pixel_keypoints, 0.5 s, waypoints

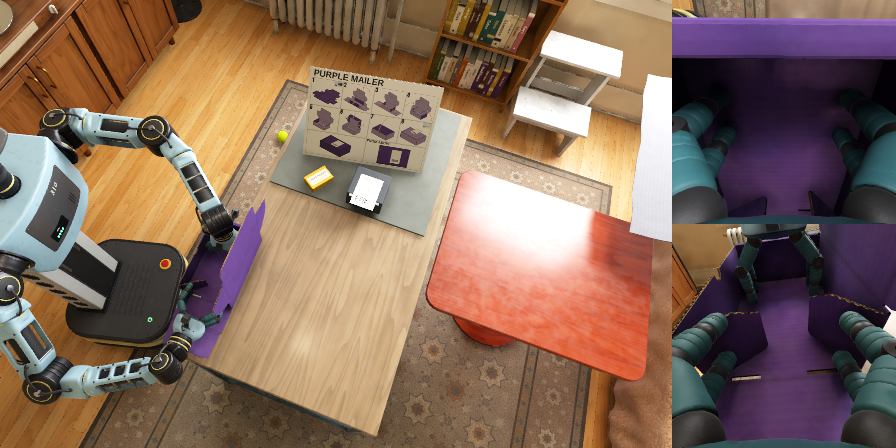R -374 210 1272, 28 -72 63, 93 36 -1, 86, tips 18 -52 131, 19 51 131, -19 52 131, -19 -51 131. L -327 82 1374, -5 43 90, 95 30 -9, 86, tips 19 51 131, 19 -51 131, -19 -51 131, -19 52 131. Base. Camera 2094, 5 -43 -90

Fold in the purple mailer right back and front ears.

R354642509357580510391600509t500501501i500501500m500501500r500501500 L389517506408547506383533505t500488500i500519500m500519500r500481500 B500500500
